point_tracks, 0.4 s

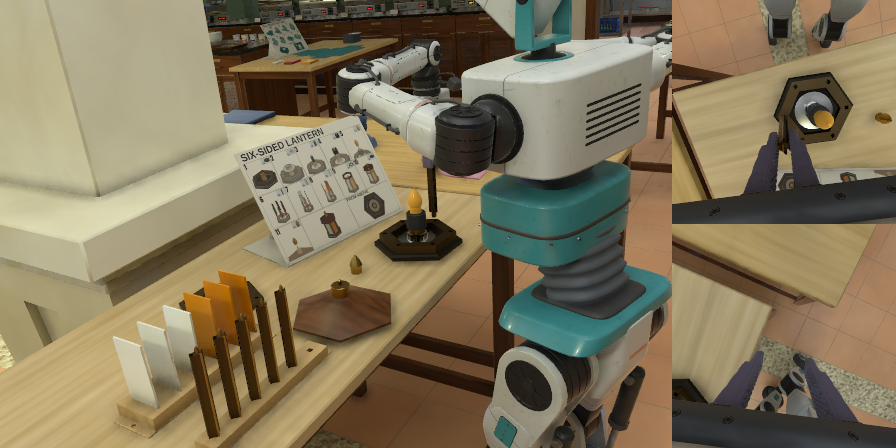R 513 -173 1653, 11 92 38, 94 2 -34, 62. L 231 -153 1579, 11 92 38, -63 36 -68, 16. Base. Camera 1502, -11 -92 -38
0: (536.4, 108.9, 1.607)
1: (519.6, 155.4, 1.666)
2: (553.1, 155.0, 1.639)
10: (427.1, 111.9, 1.533)
11: (425.8, 162.5, 1.566)
12: (433.8, 158.1, 1.591)
base: (0.000, 0.000, 0.000)

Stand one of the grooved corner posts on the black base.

0: (536.5, 108.9, 1.607)
1: (519.7, 155.4, 1.666)
2: (553.1, 155.0, 1.639)
10: (426.9, 115.4, 1.537)
11: (427.8, 164.9, 1.575)
12: (432.2, 162.4, 1.589)
